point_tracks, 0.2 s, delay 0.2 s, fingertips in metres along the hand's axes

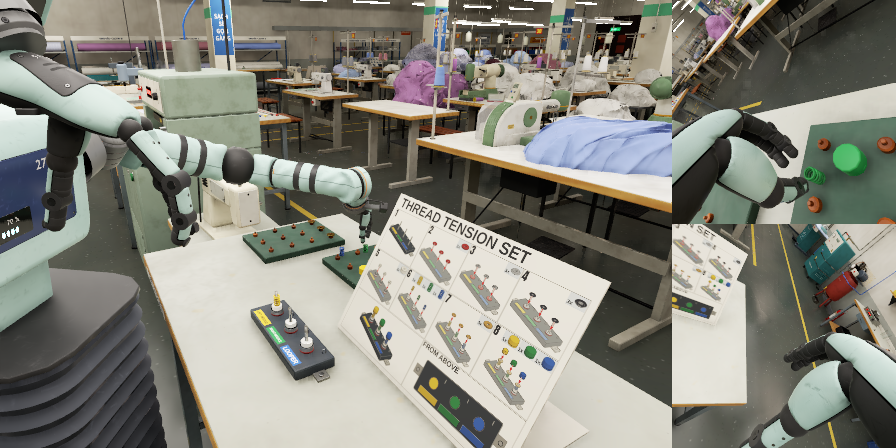R -153 -2 314, 1 93 37, 99 5 -14, 81, tips 13 -10 103, 18 89 104, 3 90 105. L 75 34 1203, 1 92 39, -23 38 -89, 20, tips 13 -23 104, 20 -56 105, 6 -56 105. Base. Camera 1336, -1 -93 -37
0: (79.3, 34.0, 0.269)
1: (52.4, 216.9, 0.321)
2: (184.7, 223.4, 0.306)
3 thumb: (0.013, -0.010, 0.103)
4 index: (0.018, 0.089, 0.104)
5 middle: (0.003, 0.090, 0.105)
10: (363.5, 193.3, 1.156)
11: (361.7, 238.6, 1.186)
12: (364.3, 232.5, 1.221)
13 thumb: (0.013, -0.023, 0.104)
14 index: (0.020, -0.056, 0.105)
15 middle: (0.006, -0.056, 0.105)
base: (0.000, 0.000, 0.000)

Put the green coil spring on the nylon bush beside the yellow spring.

0: (78.9, 33.8, 0.269)
1: (52.2, 216.8, 0.321)
2: (184.4, 223.2, 0.306)
10: (363.6, 194.9, 1.159)
11: (361.8, 240.1, 1.188)
12: (364.4, 234.0, 1.224)
13 thumb: (0.012, -0.023, 0.104)
